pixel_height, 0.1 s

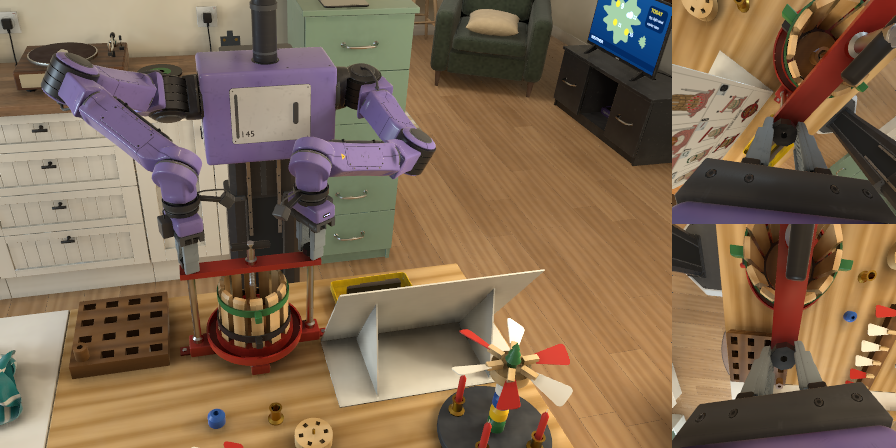R -272 771 998, 0 100 -1, 50 -1 -87, 30. L -28 770 1055, 0 100 0, -65 0 76, 30. Base. Camera 1019, 2 56 83, 100 -3 0

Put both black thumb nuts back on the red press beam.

R187261248500500500515 L310247248500500500511 B500500500
